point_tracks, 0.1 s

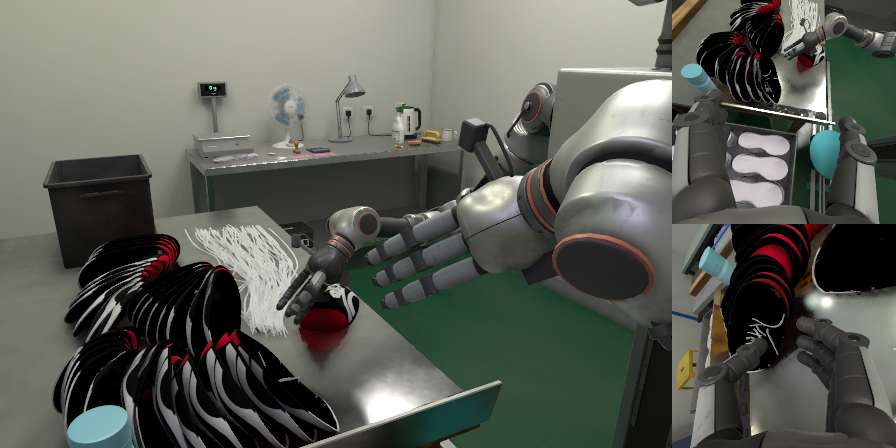R -86 171 1005, -58 73 -36, -26 25 93, 34, tips 0 -29 144, 23 23 146, 0 23 146, -23 23 146. L 112 36 521, -37 34 87, 86 -22 45, 126, tips 0 76 145, 23 -74 147, 0 -74 147, -23 -74 147. Base. Camera 611, -1 -95 -32
0: (327.4, 262.8, 1.048)
1: (294.9, 306.8, 0.980)
2: (290.0, 309.3, 1.030)
3: (0.000, -0.029, 0.144)
4: (0.023, 0.023, 0.146)
5: (0.000, 0.023, 0.146)
6: (-0.023, 0.023, 0.146)
10: (521.8, 216.9, 0.417)
11: (492.9, 240.5, 0.554)
12: (385.2, 276.4, 0.488)
13: (0.000, 0.076, 0.145)
14: (0.023, -0.074, 0.147)
15: (0.000, -0.074, 0.147)
16: (-0.023, -0.074, 0.147)
base: (0.000, 0.000, 0.000)

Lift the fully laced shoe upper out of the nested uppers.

0: (322.5, 272.9, 1.043)
1: (289.0, 317.7, 0.978)
2: (284.9, 319.4, 1.024)
3: (0.000, -0.022, 0.143)
4: (0.023, 0.021, 0.145)
5: (0.000, 0.021, 0.145)
6: (-0.023, 0.021, 0.145)
10: (522.0, 216.8, 0.417)
11: (493.0, 240.4, 0.554)
12: (385.4, 276.3, 0.488)
